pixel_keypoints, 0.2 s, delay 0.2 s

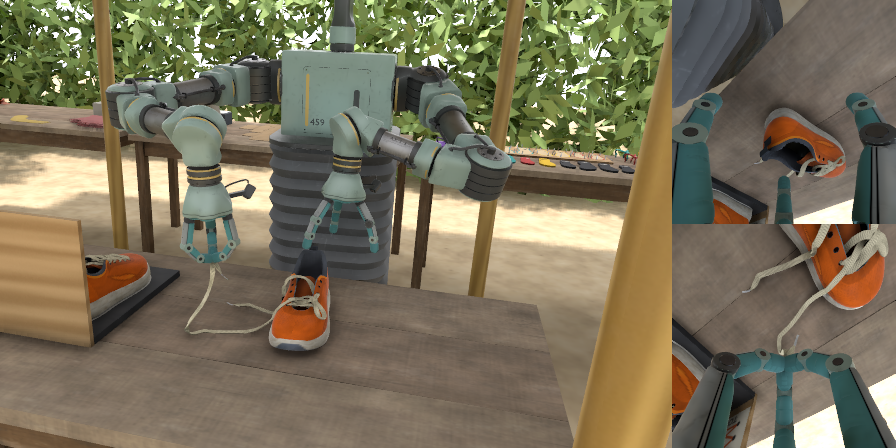R -228 67 1017, 2 94 33, 20 32 -93, 0, tips 0 -6 133, 4 4 134, -7 4 134. L 5 32 1187, -11 96 27, 92 20 -34, 142, tips 0 82 146, 71 -41 146, -71 -41 147. Base. Camera 535, 5 -95 -32

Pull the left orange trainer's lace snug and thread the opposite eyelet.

R420485531427570530424577531t500508494i490493491m510494492 L507440499536532500468509500t500500500i500500500m501501500 B500500500
